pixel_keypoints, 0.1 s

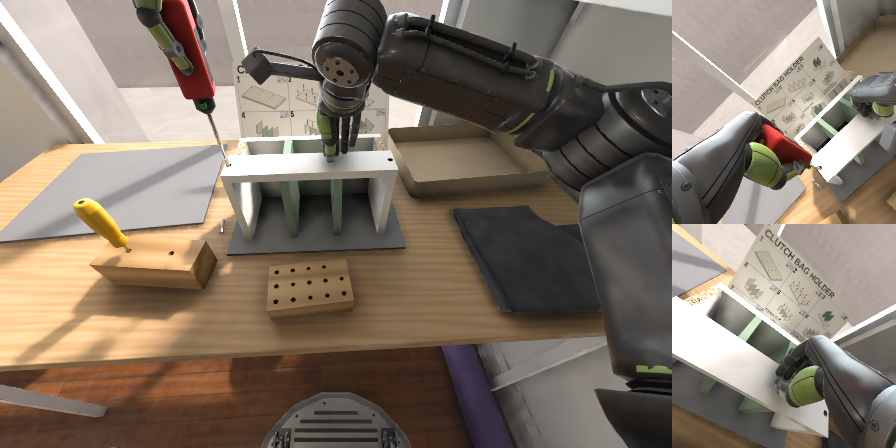R -11 -132 467, -1 67 74, -7 -74 67, 3, tips 16 39 122, 21 56 124, 5 58 124, -13 62 121, -28 64 109. L -203 -226 337, 4 68 73, -17 73 -66, 32, tips 28 -24 124, 17 -74 126, 3 -68 125, -13 -62 121, -27 -66 109. Base. Head 0 47. Camera 455, 0 -68 -73

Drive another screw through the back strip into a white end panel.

R492306531494412516493398528t499495502i500505502m500502501r500500500l500501500 L297099515344262527359250495t486455478i503532489m501512496r500500500l500500500 B500500500 E499500
